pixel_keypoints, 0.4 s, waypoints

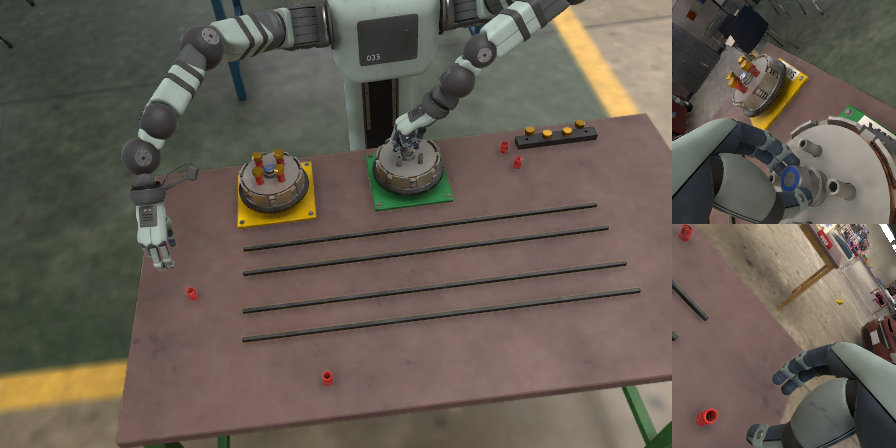R -332 58 1144, 9 62 78, 4 78 -63, 40, tips 13 13 105, 20 65 105, 5 65 105, -9 34 56. L 170 -186 1339, 7 62 78, 99 -12 0, 18, tips 12 -24 104, 19 -55 105, 5 -56 105, -8 -36 47. Base. Camera 1052, -9 -62 -78

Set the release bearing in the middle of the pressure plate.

R314485500336524500332560500t500500500i500499500m501500500r500500499 L573325506576383506566385506t500489497i499505499m500505498r500501501 B500500500
